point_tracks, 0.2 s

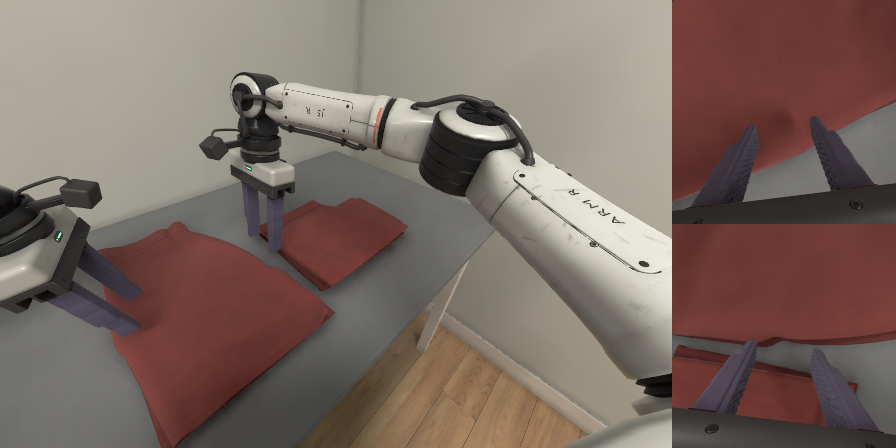R -148 28 498, -12 85 51, -75 -41 52, 61. L -328 134 382, 13 72 68, 49 55 -67, 59. Base. Head -20 37. Camera 1182, 0 -80 -60
0: (260.7, 181.7, 0.436)
1: (275.2, 245.3, 0.477)
2: (251.9, 228.1, 0.518)
10: (58.0, 261.4, 0.300)
11: (125.4, 328.4, 0.356)
12: (129.8, 289.1, 0.409)
base: (0.000, 0.000, 0.000)
head: (-0.350, 0.650)

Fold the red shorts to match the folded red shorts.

0: (251.7, 193.2, 0.444)
1: (264.9, 255.5, 0.483)
2: (244.5, 236.7, 0.527)
10: (59.3, 269.7, 0.308)
11: (129.2, 331.5, 0.366)
12: (126.8, 295.8, 0.415)
head: (-0.348, 0.649)
